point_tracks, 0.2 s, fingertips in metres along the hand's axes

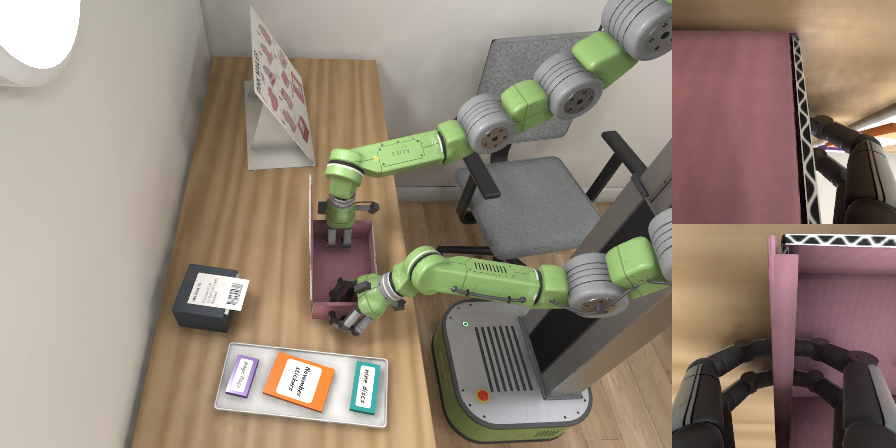R 1 36 1205, -8 61 78, 6 79 -61, 9, tips 19 -14 130, 18 11 130, -18 10 130, -18 -15 131. L -4 199 1060, -73 43 53, 2 79 -62, 8, tips 19 13 128, 18 -12 127, -18 -11 128, -18 14 129. Base. Camera 976, 5 -62 -79
0: (339.5, 206.8, 1.111)
1: (334.9, 232.6, 1.214)
2: (335.5, 241.7, 1.196)
3 thumb: (0.019, -0.014, 0.130)
4 index: (0.018, 0.011, 0.130)
5 middle: (-0.018, 0.010, 0.130)
6 ring: (-0.018, -0.015, 0.131)
10: (374.6, 293.1, 0.997)
11: (333.1, 318.0, 1.051)
12: (332.9, 306.5, 1.069)
13 thumb: (0.019, 0.013, 0.128)
14 index: (0.018, -0.012, 0.127)
15 middle: (-0.018, -0.011, 0.128)
16 ring: (-0.018, 0.014, 0.129)
base: (0.000, 0.000, 0.000)

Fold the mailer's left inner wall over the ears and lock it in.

0: (341.1, 203.7, 1.101)
1: (336.0, 229.2, 1.206)
2: (336.9, 240.0, 1.185)
3 thumb: (0.019, -0.018, 0.130)
4 index: (0.018, 0.017, 0.129)
5 middle: (-0.018, 0.016, 0.130)
6 ring: (-0.018, -0.019, 0.130)
10: (376.9, 290.5, 0.989)
11: (335.1, 318.8, 1.039)
12: (334.7, 301.2, 1.066)
13 thumb: (0.019, 0.023, 0.130)
14 index: (0.018, -0.023, 0.129)
15 middle: (-0.018, -0.021, 0.129)
16 ring: (-0.018, 0.023, 0.129)
